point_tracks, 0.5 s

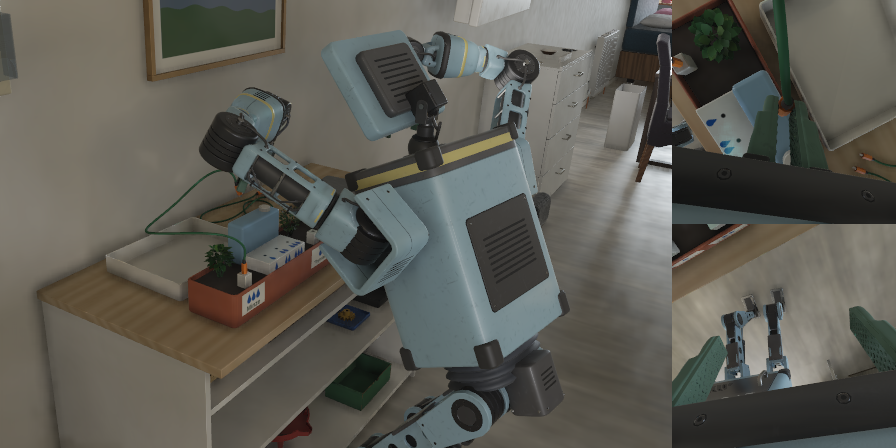R 177 -257 1917, -5 92 40, 68 -26 69, 110. L -238 -96 1766, -41 87 26, -32 -40 86, 12. Base. Camera 905, 5 -92 -40
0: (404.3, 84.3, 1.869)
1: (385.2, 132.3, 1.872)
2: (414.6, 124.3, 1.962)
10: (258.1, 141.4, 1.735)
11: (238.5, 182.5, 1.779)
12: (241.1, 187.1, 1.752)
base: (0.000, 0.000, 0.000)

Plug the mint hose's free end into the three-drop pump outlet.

0: (404.4, 84.3, 1.869)
1: (385.2, 132.3, 1.872)
2: (414.6, 124.3, 1.962)
10: (300.5, 154.2, 1.739)
11: (272.9, 187.3, 1.793)
12: (271.4, 190.2, 1.775)
